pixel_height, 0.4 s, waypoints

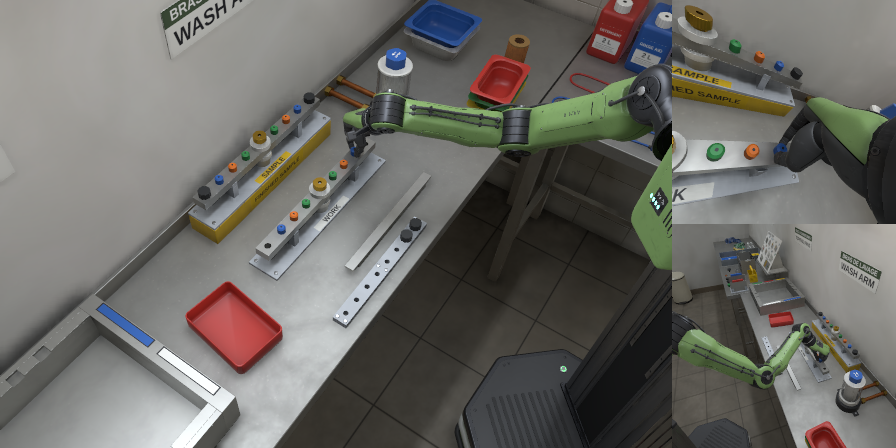R 59 1099 1095, -1 100 0, -43 -1 90, 4, tips 15 34 124, 16 61 125, 7 44 63, -10 43 56. Base. Camera 1183, 1 79 62, 100 -1 0

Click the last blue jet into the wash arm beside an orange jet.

R356153063500499499496t505533484i507466482m500500500r500501500 B499500499
